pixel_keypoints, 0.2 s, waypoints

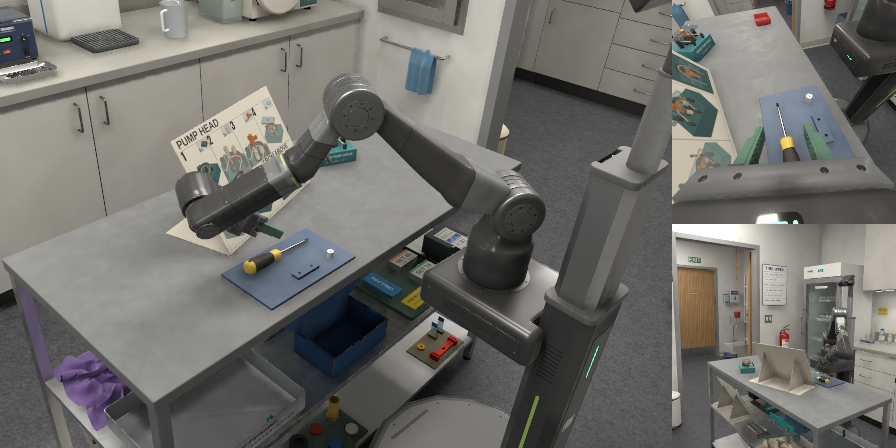R -152 6 1433, 58 29 76, 61 46 -64, 55. Base. Camera 901, 6 -84 -54

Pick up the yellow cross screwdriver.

R381513492407518495427540497 B500500500
